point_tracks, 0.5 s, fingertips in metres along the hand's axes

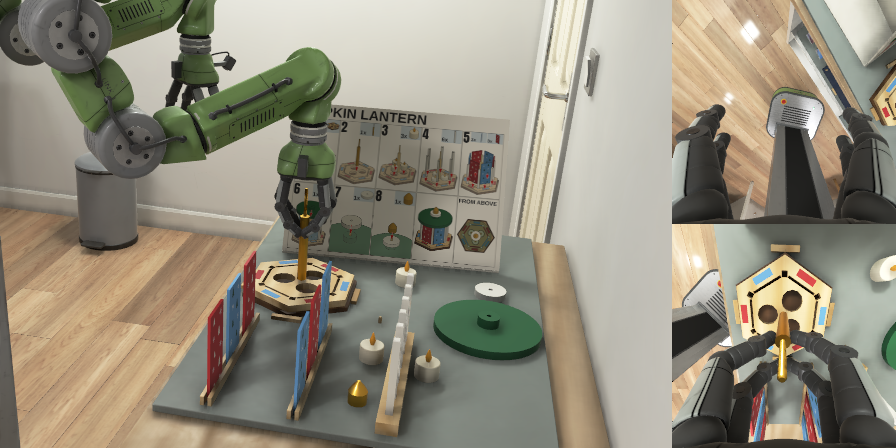R -55 3 1356, -7 93 37, 99 11 -9, 11, tips 18 -14 146, 18 13 146, -18 6 146, -18 -5 146. L -278 -190 1591, -7 93 37, 65 32 -68, 126, tips 18 74 147, 18 -74 147, -18 -74 147, -18 74 147. Base. Camera 657, 7 -93 -37
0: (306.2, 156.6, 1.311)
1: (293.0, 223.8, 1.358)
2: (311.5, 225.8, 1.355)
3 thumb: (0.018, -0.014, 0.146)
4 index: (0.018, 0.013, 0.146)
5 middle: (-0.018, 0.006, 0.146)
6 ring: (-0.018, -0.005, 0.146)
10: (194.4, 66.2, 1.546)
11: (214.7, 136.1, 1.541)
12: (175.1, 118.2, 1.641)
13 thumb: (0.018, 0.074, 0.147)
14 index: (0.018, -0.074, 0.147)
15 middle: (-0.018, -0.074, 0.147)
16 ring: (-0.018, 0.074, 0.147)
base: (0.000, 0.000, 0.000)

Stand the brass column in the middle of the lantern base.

0: (308.4, 156.4, 1.314)
1: (290.5, 223.8, 1.357)
2: (317.9, 225.1, 1.360)
3 thumb: (0.018, -0.023, 0.146)
4 index: (0.018, 0.022, 0.146)
5 middle: (-0.018, 0.018, 0.146)
6 ring: (-0.018, -0.018, 0.146)
10: (194.6, 66.3, 1.546)
11: (214.8, 136.1, 1.541)
12: (175.3, 118.2, 1.641)
